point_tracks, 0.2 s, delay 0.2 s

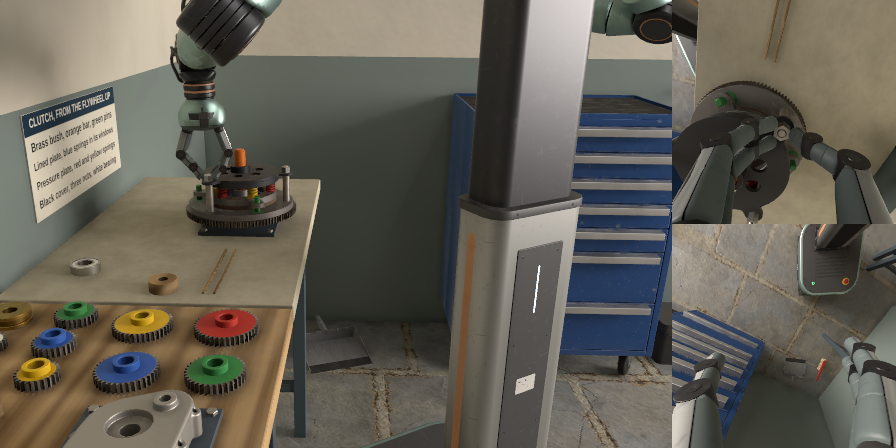R 418 -292 1562, -1 95 33, -88 15 -46, 126, tips 0 -75 146, 12 74 147, -12 74 147. L -259 -105 1271, 2 94 33, -98 9 -19, 12, tips 0 14 143, 12 -15 145, -12 -15 145. Base. Camera 455, 1 -95 -32
0: (509.0, 54.5, 1.523)
1: (526.2, 102.8, 1.596)
2: (481.5, 106.7, 1.529)
3: (0.000, -0.075, 0.146)
4: (0.012, 0.074, 0.147)
5: (-0.012, 0.074, 0.147)
10: (200.5, 111.0, 1.232)
11: (197.8, 171.5, 1.268)
12: (214.1, 170.4, 1.274)
13: (0.000, 0.014, 0.143)
14: (0.012, -0.015, 0.145)
15: (-0.012, -0.015, 0.145)
base: (0.000, 0.000, 0.000)

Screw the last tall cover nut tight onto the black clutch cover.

10: (202.1, 111.1, 1.228)
11: (202.3, 172.8, 1.256)
12: (211.3, 169.0, 1.282)
13: (0.000, 0.013, 0.143)
14: (0.012, -0.014, 0.146)
